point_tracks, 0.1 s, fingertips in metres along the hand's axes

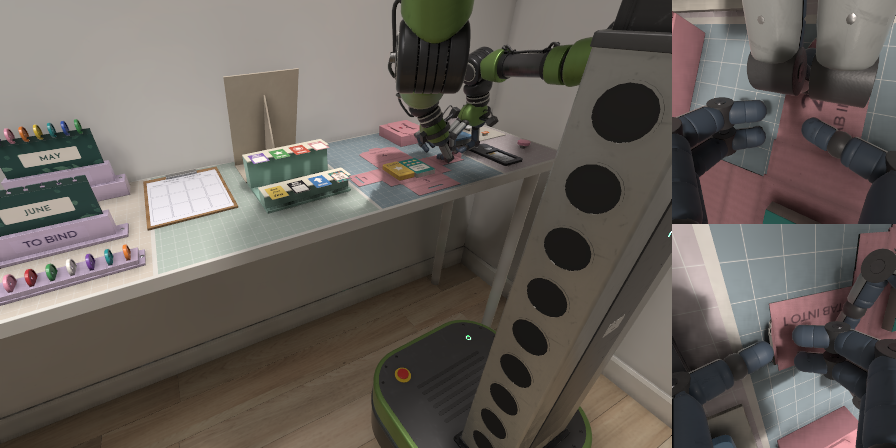R 350 -207 1008, -33 87 37, -84 -9 -54, 14, tips 0 -17 129, 12 15 131, -12 15 131. L 289 -207 1007, 26 35 90, 53 73 -44, 26, tips 0 22 129, 12 -21 131, -12 -21 131. Base. Camera 1199, -3 -84 -55
0: (473.7, 111.9, 0.964)
1: (458.0, 153.5, 1.018)
2: (450.4, 151.2, 0.999)
3 thumb: (0.000, -0.017, 0.129)
4 index: (0.012, 0.015, 0.131)
5 middle: (-0.012, 0.015, 0.131)
10: (433.3, 127.8, 0.899)
11: (438.8, 157.5, 0.997)
12: (428.5, 147.5, 1.017)
13 thumb: (0.000, 0.022, 0.129)
14 index: (0.012, -0.021, 0.131)
15 middle: (-0.012, -0.021, 0.131)
base: (0.000, 0.000, 0.000)

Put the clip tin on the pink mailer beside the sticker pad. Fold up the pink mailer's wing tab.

0: (473.3, 112.2, 0.965)
1: (457.3, 153.7, 1.017)
2: (450.0, 151.4, 0.999)
3 thumb: (0.000, -0.015, 0.129)
10: (433.7, 131.4, 0.902)
11: (440.8, 162.6, 0.997)
12: (426.8, 148.8, 1.024)
13 thumb: (0.000, 0.039, 0.136)
base: (0.000, 0.000, 0.001)
